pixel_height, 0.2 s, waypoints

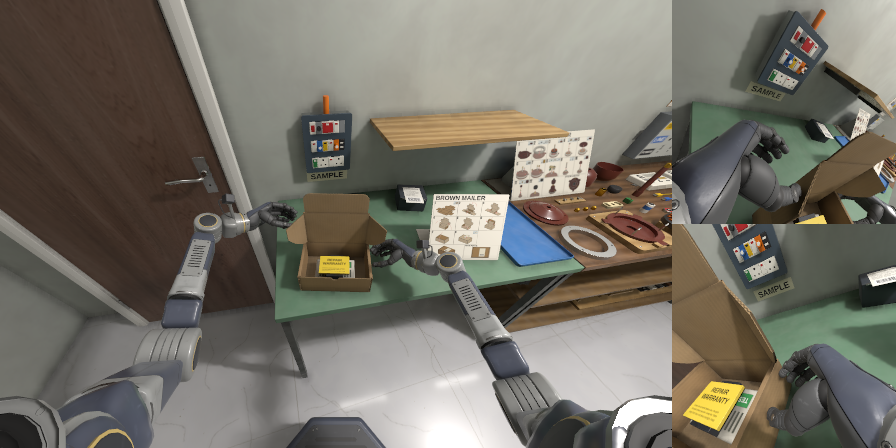R 133 605 481, -85 53 1, 1 0 100, 44, tips 15 18 124, 21 77 126, 4 77 125, -12 77 122, -28 79 109. L -145 484 542, 94 34 -3, -3 -2 -100, 44, tips 15 -17 125, 21 -76 125, 4 -76 125, -13 -77 122, -27 -79 109. Base. Head 0 43. Camera 667, 0 68 73, 100 0 0

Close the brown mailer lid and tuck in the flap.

R372256063500501500501t500500500i500500500m500500500r500500500l500500500 L293220183500500500500t501500500i500500500m500500500r500500500l500500500 B500500500
